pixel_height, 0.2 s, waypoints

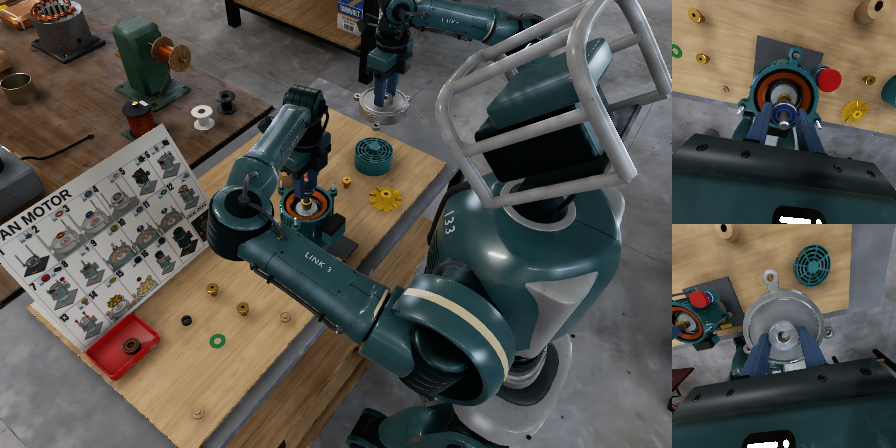R 127 649 937, -1 100 1, 59 0 81, 40. L -44 742 738, -1 100 0, 59 0 81, 33. Base. Camera 979, 2 76 65, 100 -3 0

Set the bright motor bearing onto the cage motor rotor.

R384094331500500500460 L305191221500500500467 B500500500
